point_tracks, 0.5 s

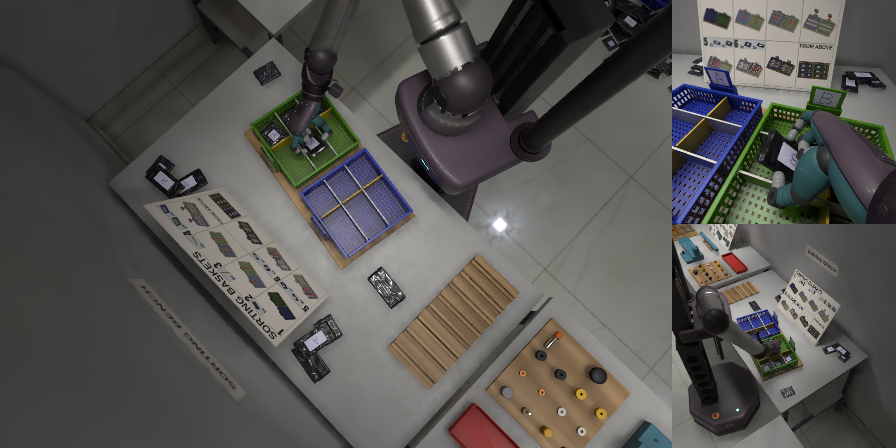R -55 -208 1201, 33 60 73, -82 57 -10, 31, tips 16 16 108, 16 78 109, 7 45 62, -10 43 56, -22 42 51. Base. Camera 1972, 0 -16 -99
0: (297.5, 111.7, 1.113)
1: (322.5, 141.0, 1.203)
2: (307.1, 151.4, 1.198)
3: (0.016, 0.016, 0.108)
4: (0.016, 0.078, 0.109)
5: (0.007, 0.045, 0.062)
6: (-0.010, 0.043, 0.056)
7: (-0.022, 0.042, 0.051)
base: (0.000, 0.000, 0.000)

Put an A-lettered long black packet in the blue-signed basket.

0: (296.2, 108.7, 1.101)
1: (323.1, 137.6, 1.192)
2: (304.6, 150.0, 1.186)
3: (0.015, 0.008, 0.116)
4: (0.015, 0.083, 0.117)
5: (0.007, 0.045, 0.069)
6: (-0.010, 0.041, 0.062)
7: (-0.022, 0.041, 0.054)
